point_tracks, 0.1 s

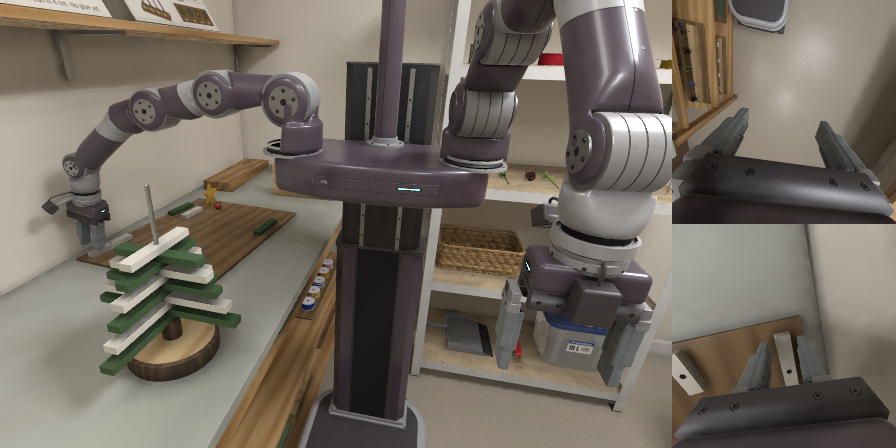R -669 50 1065, -15 89 43, -93 -27 23, 38. L 234 145 414, -2 92 39, 98 10 -19, 94. Base. Camera 531, 2 -92 -39
0: (86.0, 201.2, 1.014)
1: (99.7, 244.2, 1.058)
2: (83.1, 238.3, 1.072)
10: (584.9, 260.3, 0.367)
11: (613.4, 368.7, 0.403)
12: (497.6, 350.4, 0.425)
base: (0.000, 0.000, 0.000)

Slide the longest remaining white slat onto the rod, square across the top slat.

0: (87.7, 208.1, 1.021)
1: (101.2, 250.5, 1.066)
2: (84.7, 244.5, 1.079)
10: (584.8, 260.3, 0.367)
11: (613.4, 368.8, 0.403)
12: (497.5, 350.5, 0.425)
